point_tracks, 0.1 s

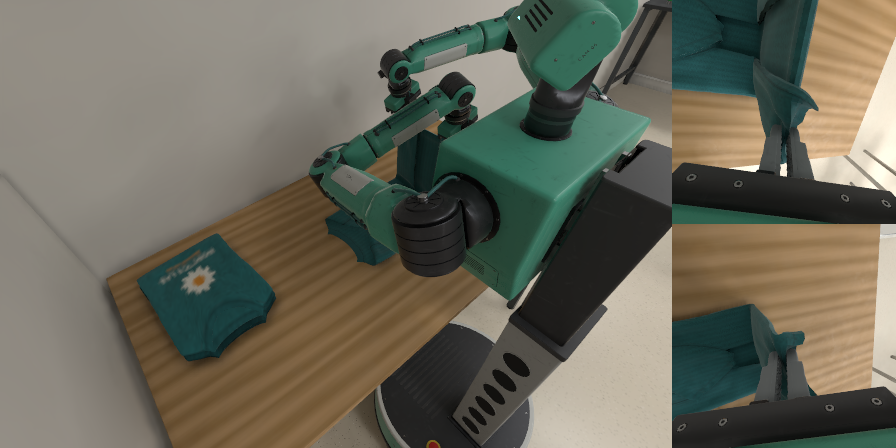R 236 -344 1164, 33 48 81, 71 -69 13, 8. L 364 -230 1049, 31 48 82, 72 -68 13, 7. Base. Camera 884, -5 -70 -72
0: (400.1, 90.0, 1.066)
1: (403.7, 121.5, 1.162)
2: (409.4, 116.0, 1.165)
10: (456.3, 115.9, 0.951)
11: (460.6, 142.4, 1.051)
12: (454.3, 148.4, 1.047)
base: (0.000, 0.000, 0.000)

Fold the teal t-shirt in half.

0: (400.3, 89.9, 1.067)
1: (404.1, 121.1, 1.163)
2: (409.4, 115.9, 1.166)
10: (456.4, 115.7, 0.952)
11: (460.6, 142.3, 1.052)
12: (454.8, 147.9, 1.048)
base: (0.000, 0.003, 0.000)
